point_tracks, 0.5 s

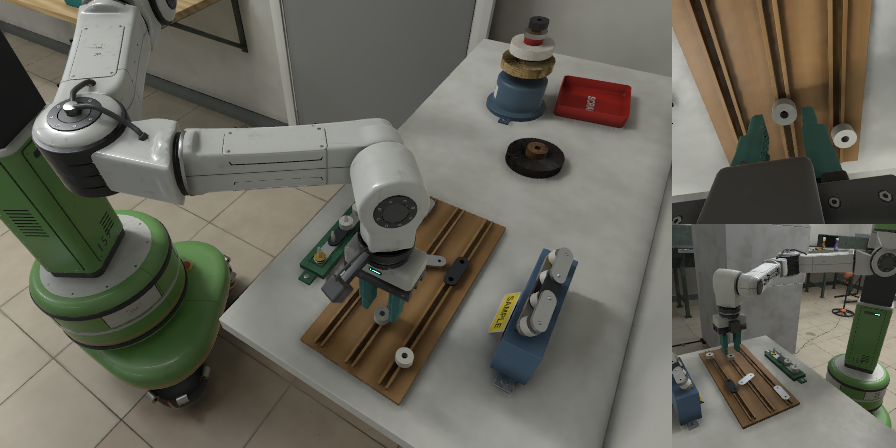R 68 116 626, 5 68 73, 83 37 -41, 33. Base. Camera 593, -5 -68 -73
0: (384.5, 250.1, 0.538)
1: (365.9, 294.7, 0.636)
2: (397.9, 311.1, 0.615)
base: (0.000, 0.000, 0.000)

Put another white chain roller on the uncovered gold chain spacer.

0: (384.2, 257.3, 0.550)
1: (366.2, 300.2, 0.648)
2: (397.6, 316.4, 0.626)
